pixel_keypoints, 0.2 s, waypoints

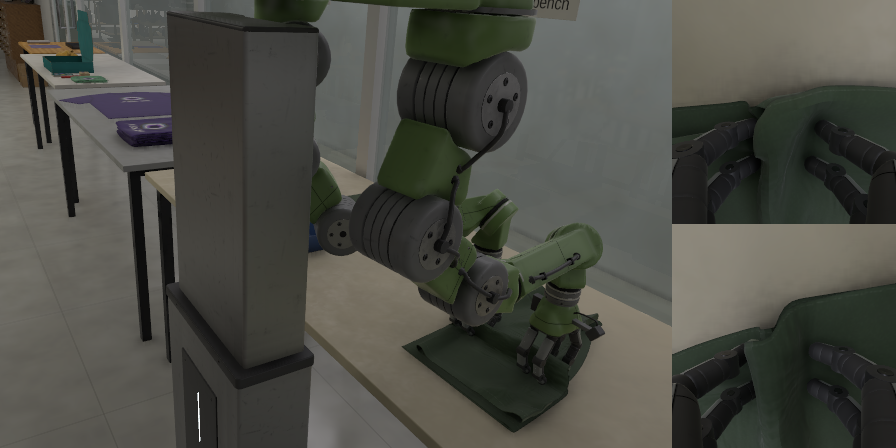R 396 273 1098, -6 93 37, -83 16 -53, 48, tips 18 -34 146, 18 30 145, -18 29 145, -18 -29 145. L 296 211 1235, -6 93 37, 83 -16 53, 47, tips 18 34 145, 18 -29 145, -18 -29 145, -18 27 145. Base. Camera 1459, 6 -92 -38

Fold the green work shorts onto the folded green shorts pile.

R719632500720704505691725494t500488500i500516502m500516502r500484502 L645572500651639505621655495t500512501i500483502m500484502r500517502 B500500500
